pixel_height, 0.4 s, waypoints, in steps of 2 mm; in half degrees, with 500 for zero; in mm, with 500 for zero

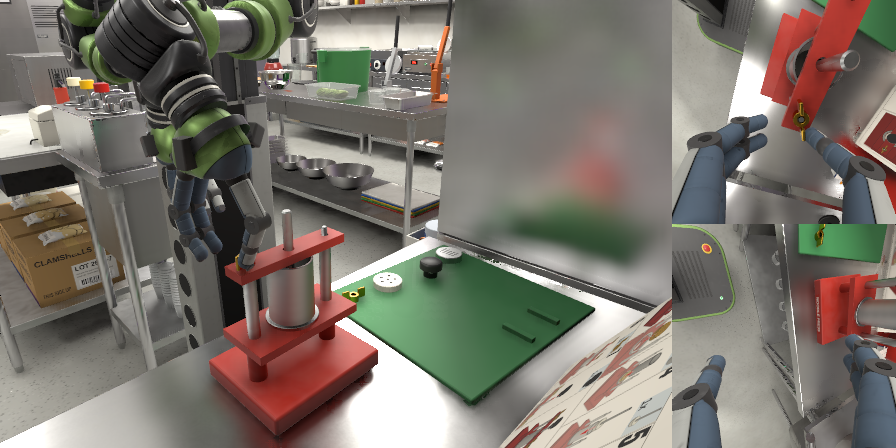R -232 270 698, 28 90 -32, 59 -43 -69, 126, tips 0 -75 146, 12 74 147, -12 74 147. L -128 225 466, 1 100 0, 85 0 -52, 40, tips 0 31 146, 12 -26 147, -12 -25 146. Camera 1307, -1 39 92, 100 1 0

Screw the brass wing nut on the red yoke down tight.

R194211519i500500500m500500500 L221247542500500500495t500495499i500499499m500500500
